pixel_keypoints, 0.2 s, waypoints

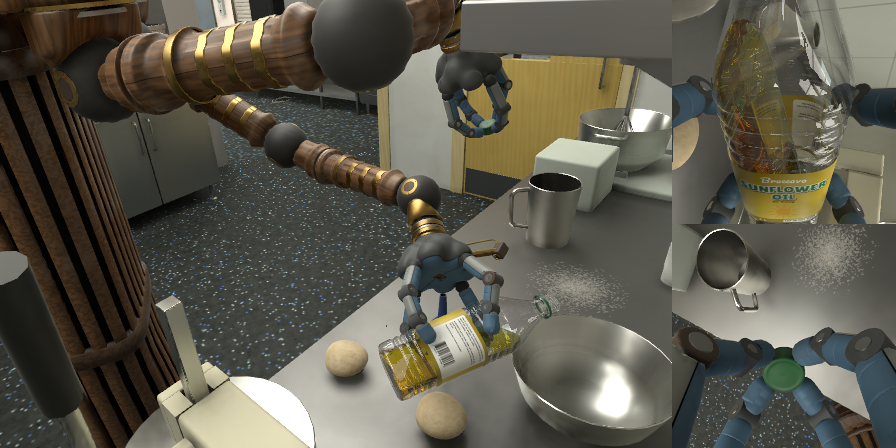R 314 -208 962, 48 70 53, -78 61 -10, 30, tips 0 -25 177, 25 -1 176, 0 25 176, -25 -1 176. L 176 172 685, 8 79 -61, 61 -53 -60, 104, tips 0 63 178, 61 -3 178, 3 -61 178, -60 2 178. Camera 672, -8 -88 -48

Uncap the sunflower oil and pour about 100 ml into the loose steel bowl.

R630274500655342500643357501t500516491i478500487m502480489r520497489 L602571497649654504590694489t501481496i473517492m482527492r526482492
